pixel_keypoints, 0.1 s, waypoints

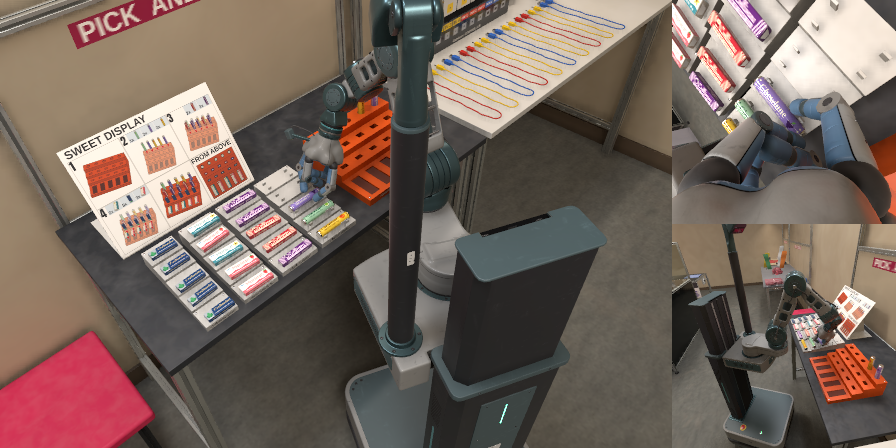R -66 -87 1450, -30 86 41, 66 -12 74, 0, tips 0 23 126, 24 0 158, 0 -18 94, -24 0 158. Base. Camera 1875, -6 -70 -71

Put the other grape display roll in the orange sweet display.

R487391504471453502478452506t500506493i500500500m500495502r500500500 B500500501
